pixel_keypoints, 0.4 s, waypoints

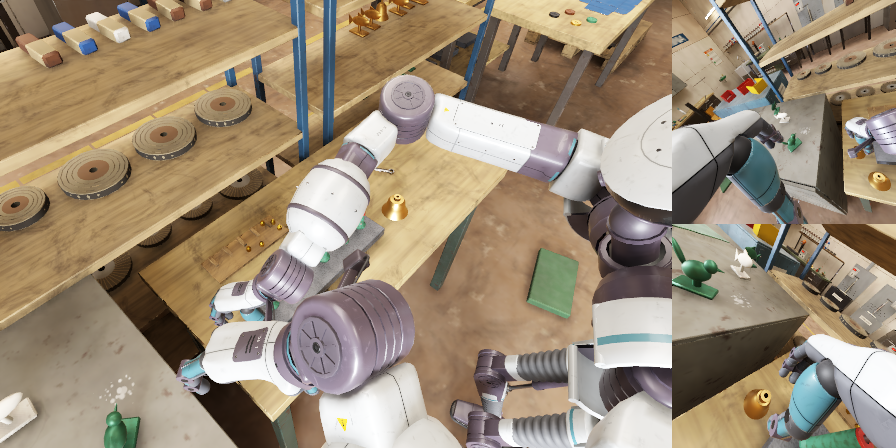R -218 232 958, -2 64 77, -96 -22 16, 64, tips 22 16 153, 33 100 155, 9 100 154. L -104 206 545, -3 63 78, 99 10 -4, 119, tips 21 14 152, 30 -130 154, 6 -130 154. Base. Camera 992, 3 -64 -77

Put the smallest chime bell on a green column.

R394623503417668501388651504t500503500i500499500m500499500 L407675500472739500369721500 B500500500
